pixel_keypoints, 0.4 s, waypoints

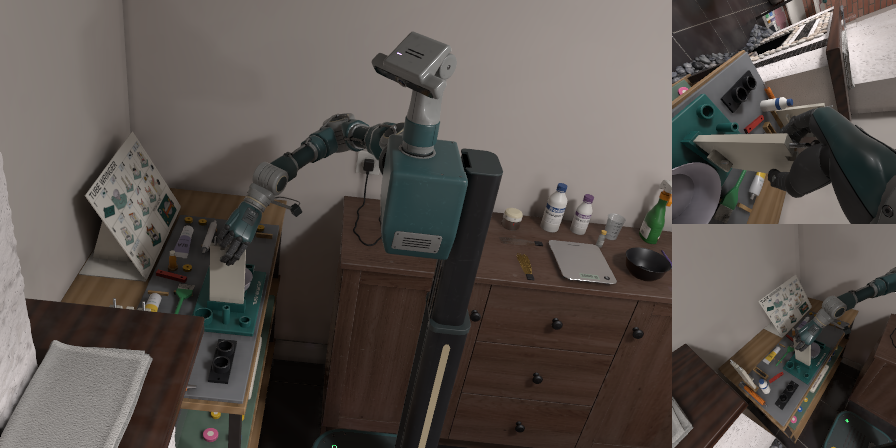R -275 77 1714, -60 68 42, -3 51 -86, 33, tips 15 23 125, 24 71 125, 6 71 125, -10 40 65, -22 40 58. Base. Camera 1194, 10 -85 -52

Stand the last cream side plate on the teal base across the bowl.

R418472481393514480390528484t500500500i500500500m500500500r500500501l501499501
